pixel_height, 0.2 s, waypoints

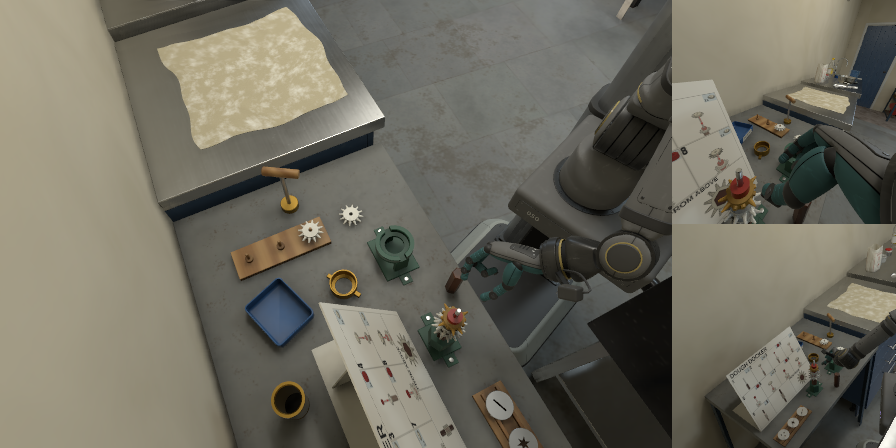R 195 678 240, -50 79 -37, -60 0 80, 19, tips 13 17 104, 13 61 105, 5 36 63. Camera 888, -5 88 47, 100 5 0

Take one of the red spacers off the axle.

R482288215500500500499t500500500i500500500m500500498
